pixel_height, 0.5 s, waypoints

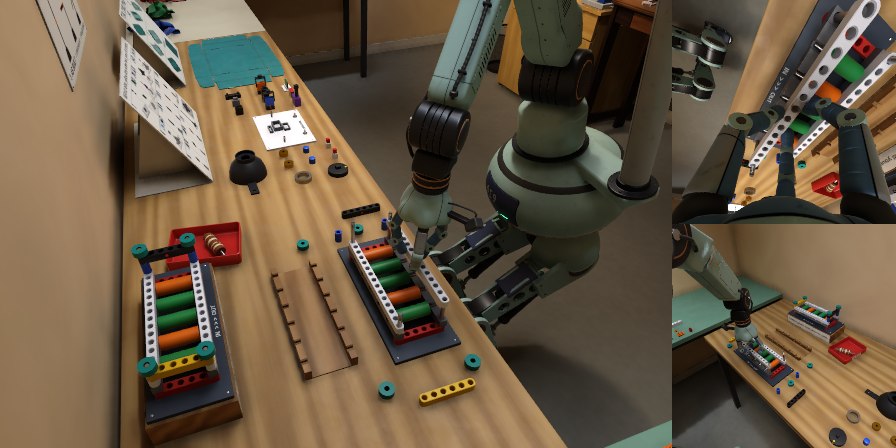R 133 599 639, -5 100 -1, -95 -5 -32, 29, tips 0 -7 147, 23 19 147, -23 19 147. Base. Camera 683, -2 64 77, 100 3 0

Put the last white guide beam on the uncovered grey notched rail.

R416264054500500500485t500511495i500494499m500494499 B500500500
